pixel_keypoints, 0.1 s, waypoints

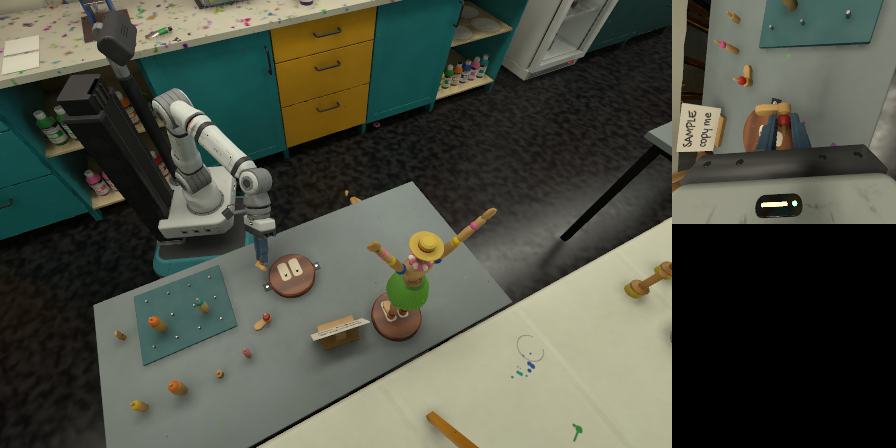R -218 97 1001, 2 96 26, -61 -20 76, 19. Base. Camera 1662, 1 -57 -82

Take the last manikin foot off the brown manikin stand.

R412490496420549506420546495 B501500500
